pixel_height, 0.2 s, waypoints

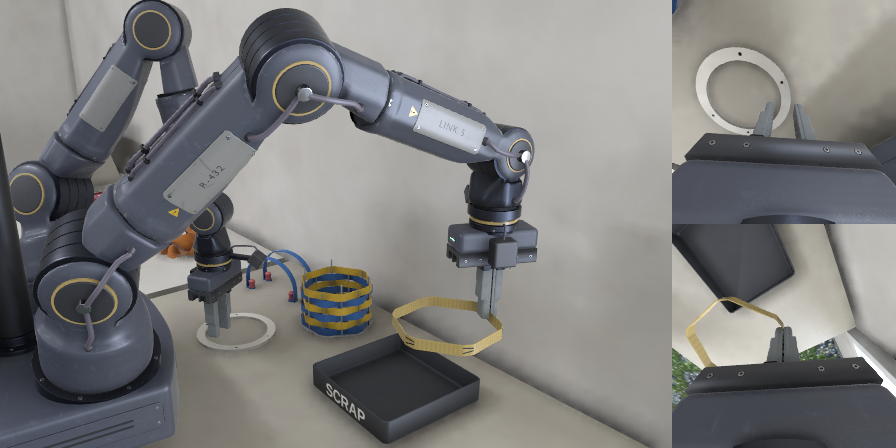R 207 374 773, 0 100 0, 98 0 19, 0. L -226 527 1024, 0 100 0, -37 0 -93, 27. Base. Camera 576, 0 31 95, 100 1 0

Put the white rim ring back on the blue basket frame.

R486307201500500500499 L215331036500500500500 B500500500
